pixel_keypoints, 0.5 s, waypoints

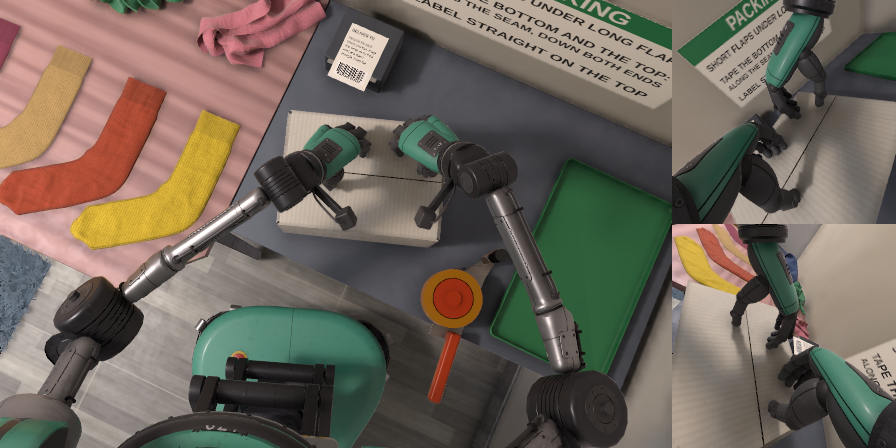R 132 -111 1059, 2 10 99, -70 -71 9, 30, tips 18 24 124, 21 71 126, 4 68 125, -12 68 122, -27 70 109. L 19 -97 1068, 11 17 98, -61 79 -7, 59, tips 12 -10 124, 21 -84 126, 5 -83 125, -12 -85 122, -26 -84 111. Base. Camera 1199, -1 -12 -99

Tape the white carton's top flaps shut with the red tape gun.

R573399458586428466561365458t497485500i500515499m500517500r500516500l500516500 L502388507495445506524389507t504502500i500499500m499498501r500500500l499497499
